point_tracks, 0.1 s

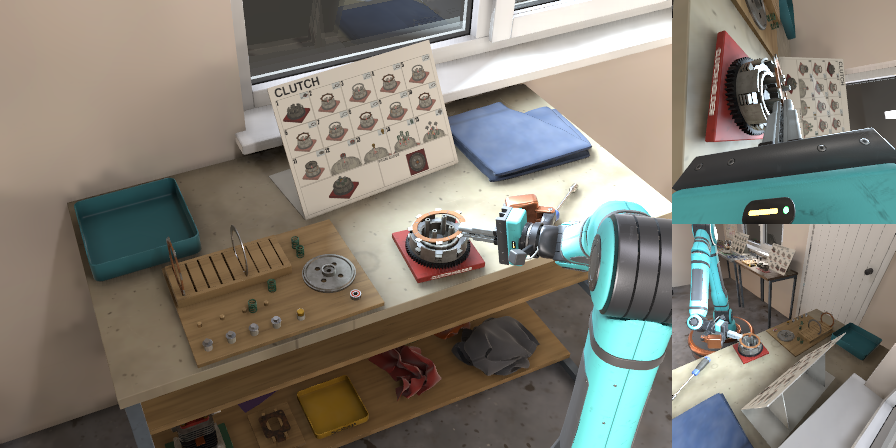R 263 12 1543, -87 -14 48, -19 -80 -57, 2. Camera 1103, -2 -76 -65
0: (523.3, 237.4, 1.486)
1: (465.3, 233.1, 1.549)
2: (464.3, 224.5, 1.537)

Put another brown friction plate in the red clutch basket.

0: (522.5, 241.7, 1.493)
1: (464.8, 236.8, 1.556)
2: (463.9, 229.0, 1.544)
